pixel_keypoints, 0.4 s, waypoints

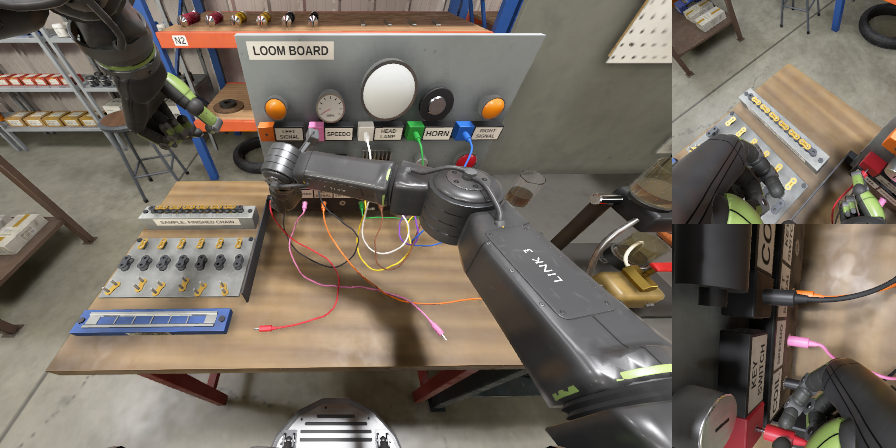R -166 -98 652, -67 -22 71, 49 58 65, 1, tips 17 35 107, 19 57 109, 6 46 62, -10 44 55, -22 42 50. L -206 -142 400, 47 41 78, 85 2 -52, 11, tips 18 -28 107, 18 -65 108, 7 -44 74, -10 -40 66, -22 -39 59. Base. Head 0 47. Camera 545, 0 -68 -73

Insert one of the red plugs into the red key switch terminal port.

R464446513436435515440441507t501512493i502487491r500500501l500500500 L290270499380366496367371502t500500500i500500500m500500499r500501500l500500500 E501500
